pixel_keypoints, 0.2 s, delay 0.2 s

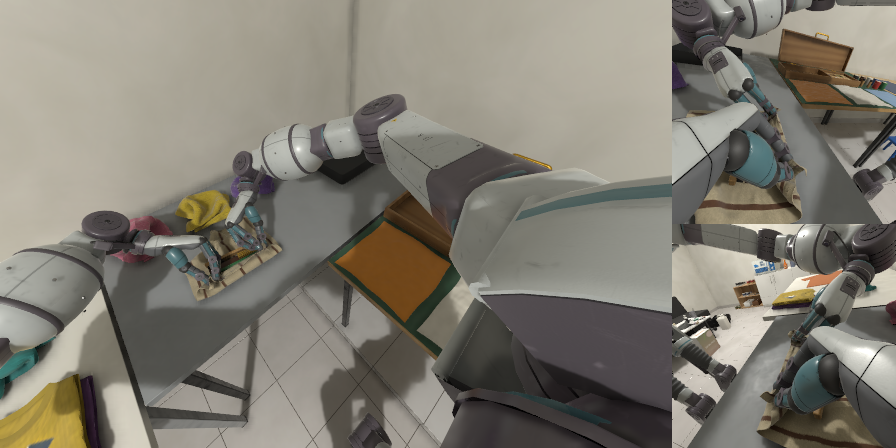R -239 63 696, 49 85 20, -71 52 -47, 0, tips 21 47 155, 31 63 155, 5 62 154. L -352 146 623, 49 85 21, -71 53 -47, 0, tips 22 -51 154, 30 -70 155, 6 -64 155. Base. Head -45 48. Camera 1409, 0 -67 -74

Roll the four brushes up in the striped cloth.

R400479500t502517495i498490497m501496499 L346523499370580499377573499t501481493i499511496m501507497 B500500500
